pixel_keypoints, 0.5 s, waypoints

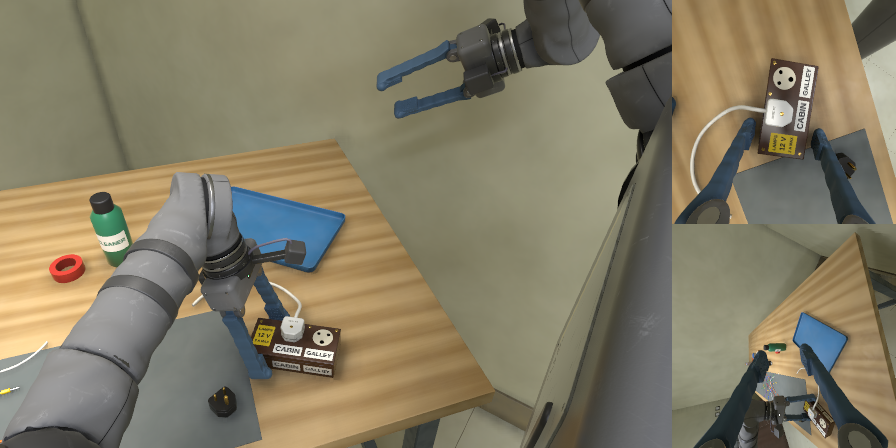R 96 -209 794, -86 22 46, 50 50 71, 50. L -100 175 734, 26 78 57, -18 62 -76, 88. Camera 624, 0 -78 -63

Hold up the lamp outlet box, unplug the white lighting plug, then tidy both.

R628265498546284498565326499 L402583493425699512439640477
